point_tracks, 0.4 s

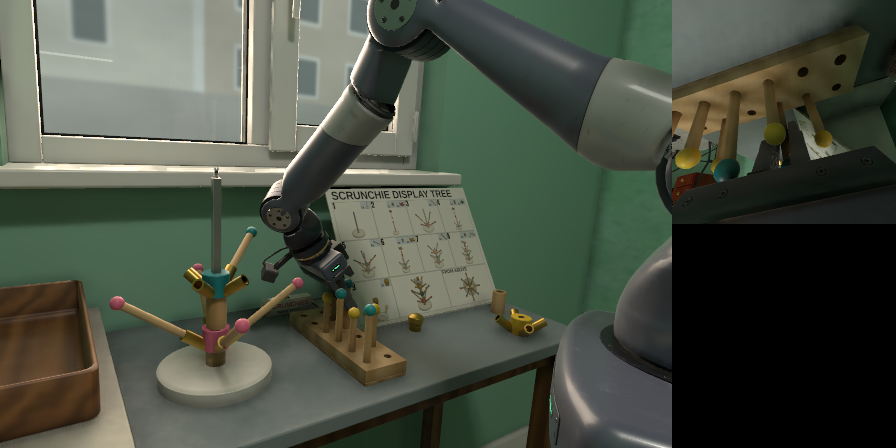R 19 144 818, 45 78 44, -52 -17 84, 14. Camera 357, 5 -98 -17
0: (314.6, 252.7, 0.766)
1: (350.5, 304.7, 0.804)
2: (340.4, 298.7, 0.833)

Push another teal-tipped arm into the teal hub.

0: (314.8, 250.4, 0.765)
1: (348.4, 301.4, 0.809)
2: (342.6, 297.9, 0.826)
